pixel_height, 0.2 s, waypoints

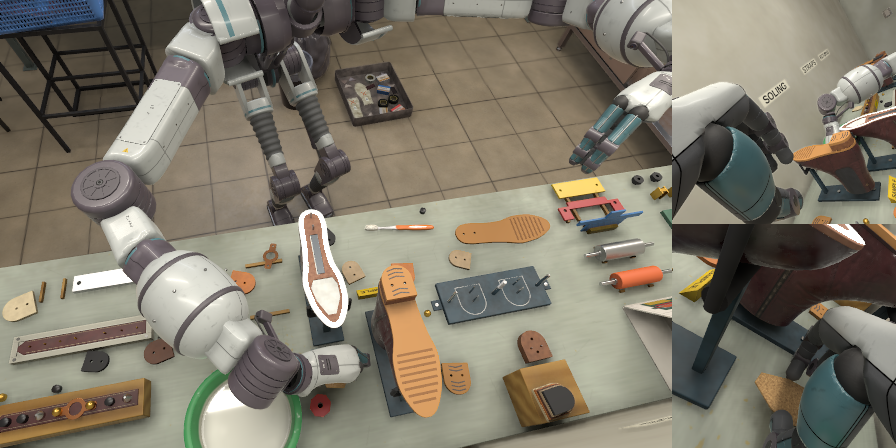R 26 873 160, 3 100 0, 99 -2 15, 23, tips 25 28 134, 25 87 135, 9 55 79. L 451 525 455, -41 84 -35, 62 54 57, 31, tips 22 -32 153, 30 -83 155, 6 -83 155. Base. Camera 909, 3 86 51, 100 -3 0

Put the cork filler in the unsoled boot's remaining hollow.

R334369062500500500484t500503499i501495499m500500500 L585155383500500500501t500500500i500500500m500500500 B500500500
